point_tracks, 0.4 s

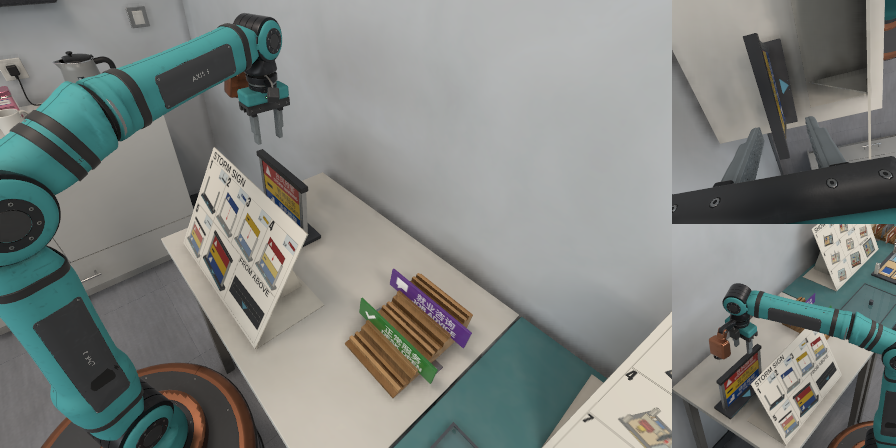R -171 -224 874, -2 75 66, -79 39 -48, 50. Base. Camera 716, 3 -75 -66
0: (262.1, 86.5, 0.795)
1: (279.5, 130.8, 0.891)
2: (255.1, 138.3, 0.858)
base: (0.000, 0.000, 0.000)

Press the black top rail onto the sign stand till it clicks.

0: (260.2, 83.0, 0.788)
1: (277.8, 128.1, 0.884)
2: (253.1, 135.5, 0.850)
